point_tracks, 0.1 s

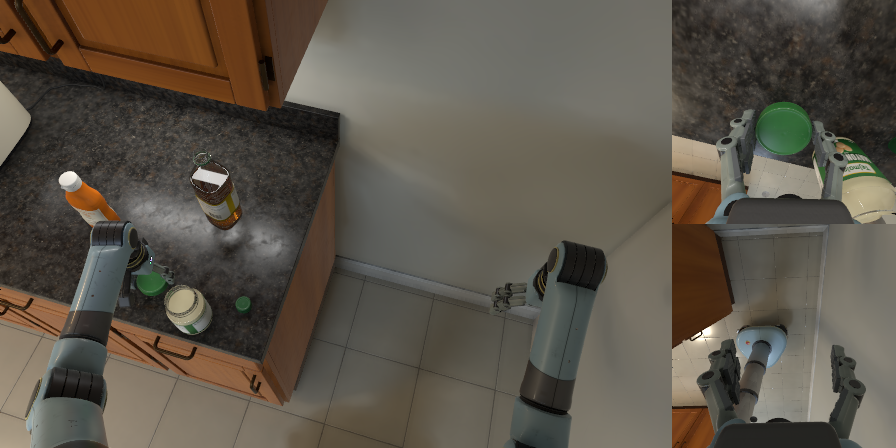R 369 172 972, 0 47 88, 96 24 -13, 104. L -424 129 1165, 0 44 90, 100 1 0, 68. Camera 2039, 0 -47 -88
0: (548.9, 290.2, 0.866)
1: (493.6, 303.6, 0.980)
2: (558.4, 320.7, 0.964)
10: (133.8, 259.0, 1.057)
11: (171.2, 278.7, 1.165)
12: (133.2, 278.3, 1.165)

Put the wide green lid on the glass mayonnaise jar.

0: (548.8, 290.4, 0.866)
1: (493.5, 303.7, 0.980)
2: (558.3, 320.8, 0.963)
10: (123.3, 250.6, 1.012)
11: (157.8, 275.6, 1.117)
12: (125.5, 267.2, 1.122)
